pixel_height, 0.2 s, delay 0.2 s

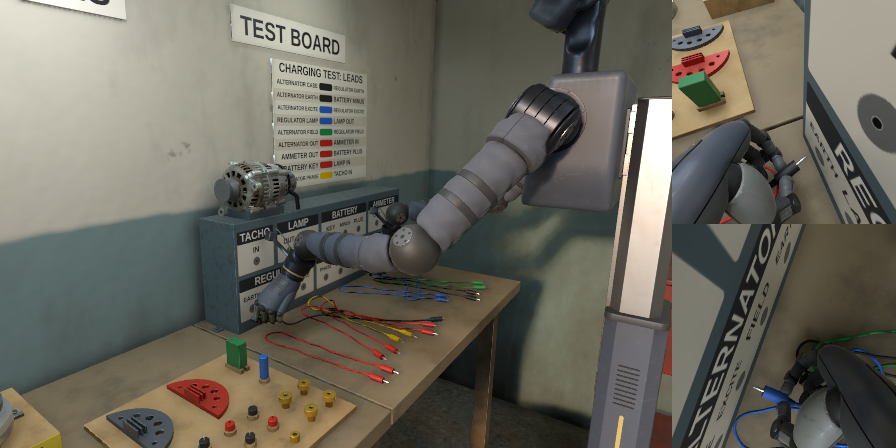R 93 456 1364, -70 66 -28, 44 71 55, 0, tips 17 35 106, 20 56 108, 7 45 63, -10 43 56, -22 42 51. L -174 460 1022, -19 88 44, 57 -26 78, 1, tips 20 -35 106, 18 -57 108, 7 -46 61, -10 -44 55, -22 -42 50. Base. Camera 496, 0 21 98, 100 0 0

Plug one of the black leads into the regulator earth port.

R364272040500500500499t502513493i501488492m500500500r500500500l500500500 L266318036500500500499t500489495i503512493m500500501r500501501l500501501
